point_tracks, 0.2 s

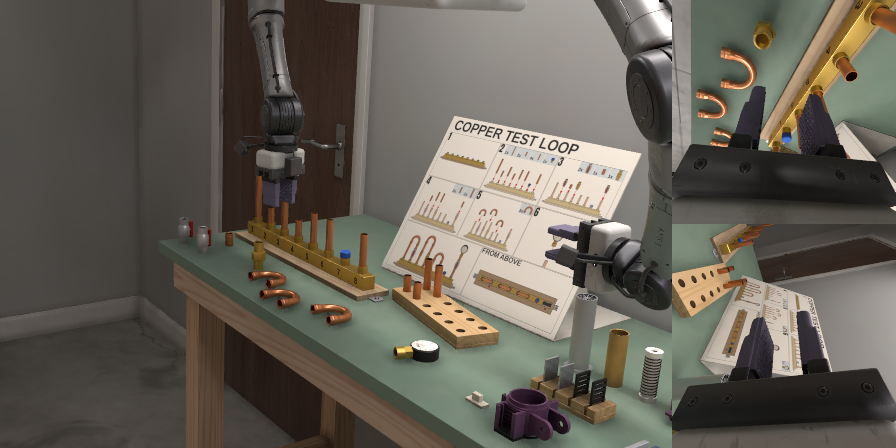R 338 28 1310, -57 -23 79, 4 -97 -26, 27. L -119 -54 1830, -5 96 26, 66 -17 73, 36. Base. Camera 586, 5 -96 -26
0: (626.4, 263.0, 1.215)
1: (558.1, 256.3, 1.316)
2: (561.6, 226.5, 1.304)
10: (280.0, 140.7, 1.798)
11: (287.6, 195.2, 1.850)
12: (268.7, 199.1, 1.810)
base: (0.000, 0.000, 0.000)

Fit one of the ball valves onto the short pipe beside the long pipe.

10: (261.4, 141.2, 1.828)
11: (271.6, 195.7, 1.874)
12: (248.2, 197.9, 1.845)
